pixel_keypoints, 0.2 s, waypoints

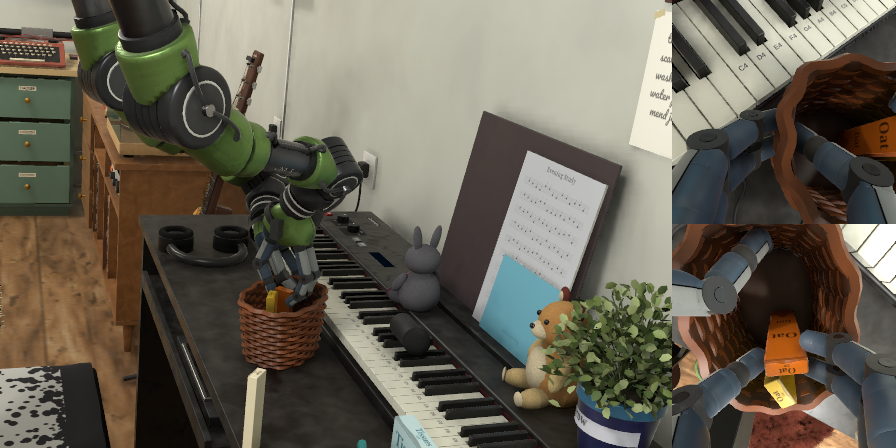R -86 113 1463, -9 96 28, 87 21 -45, 23, tips 0 -20 145, 12 20 146, -12 20 147. L -57 119 1555, 46 88 -11, -41 10 -90, 0, tips 0 10 145, 12 -5 147, -12 -6 147. Camera 603, 10 -95 -29

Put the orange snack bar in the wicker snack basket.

R452500501439600499454606503t500509497i500494498m500492498 L437509501463601499470598502t500493497i500504498m500507497
